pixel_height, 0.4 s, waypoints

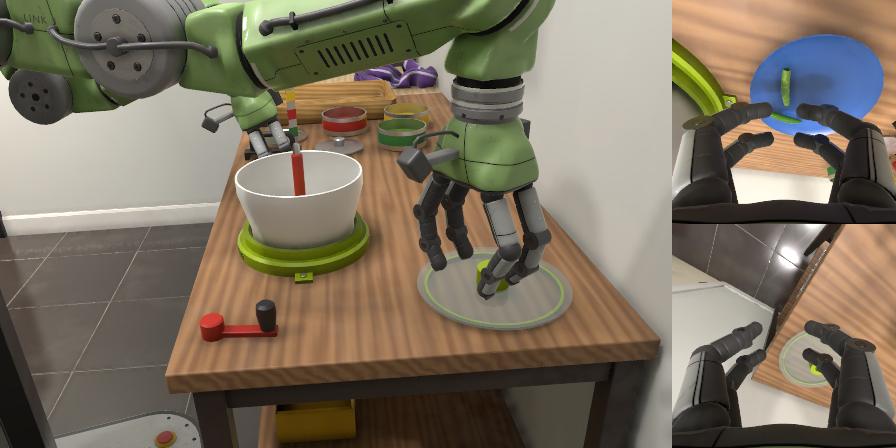R 120 292 491, 0 100 0, -56 -1 83, 46, tips 18 -31 147, 18 31 147, -18 31 146, -18 -31 146. L -111 357 963, 34 94 2, -19 5 98, 23, tips 18 19 130, 18 -19 131, -18 -19 130, -18 19 130. Base. Camera 410, -2 44 90, 100 5 0

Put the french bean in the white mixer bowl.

R474263118500500500499t500500500i500500500m500500500r500500500 L283189010500502499501t500500500i500500500m500501500r500500500
